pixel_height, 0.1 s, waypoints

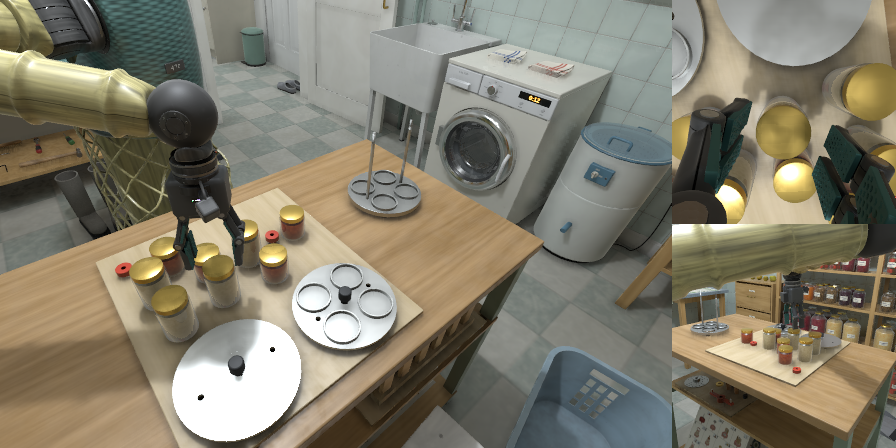R -190 436 429, 2 99 -10, -99 0 -16, 66. Base. Camera 565, 2 65 76, 100 -3 0

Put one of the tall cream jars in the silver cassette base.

R216259107500501500500 B500500500
